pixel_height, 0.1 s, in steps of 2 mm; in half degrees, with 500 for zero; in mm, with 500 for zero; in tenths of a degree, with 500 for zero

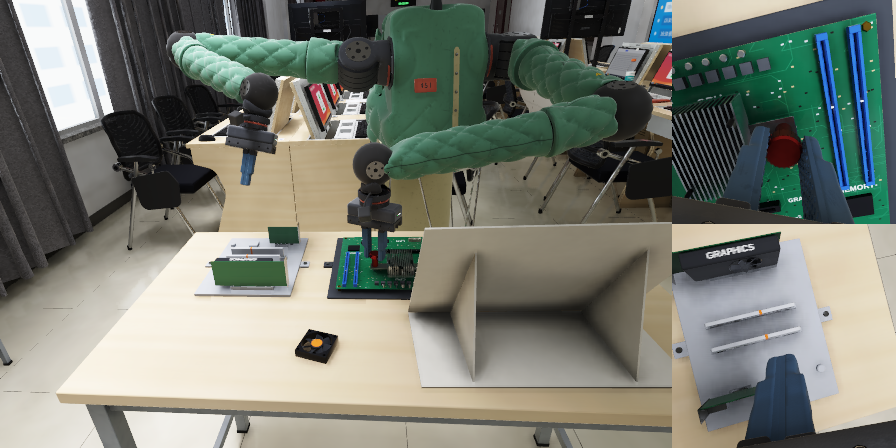R -232 315 932, -22 92 -33, -97 -19 12, 0. L 65 461 810, 0 100 0, -86 0 51, 23. Base. Camera 1325, -2 43 90, 100 5 0

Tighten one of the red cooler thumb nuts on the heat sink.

R245179505500500500501 L374252432501556499477 B500500500
